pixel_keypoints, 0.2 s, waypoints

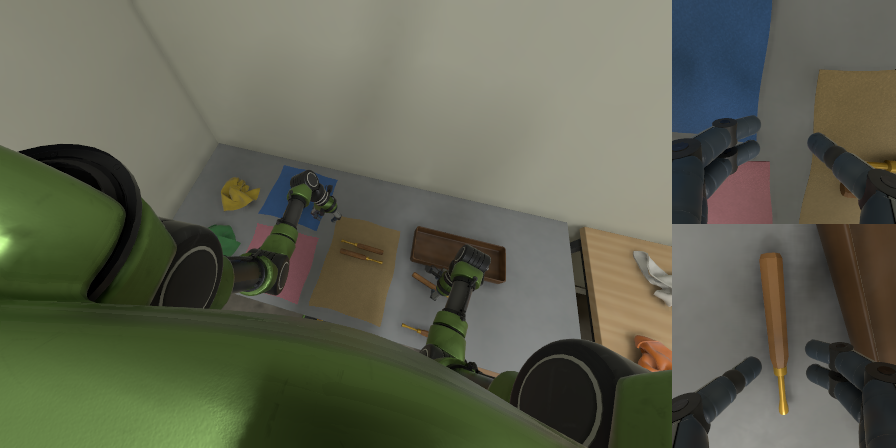R 380 229 924, 9 29 95, 56 -81 19, 37, tips 0 -28 146, 12 26 147, -12 26 146. L -40 -26 1025, 0 42 91, 95 28 -12, 39, tips 0 29 146, 12 -28 147, -12 -27 146. Base. Head 18 66. Camera 1792, 0 -41 -91

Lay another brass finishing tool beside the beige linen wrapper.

R609585511594601506603579511t500498500i500503500m500503500 L489468500497493499482485501t500501500i500500500m500500500 B500500500
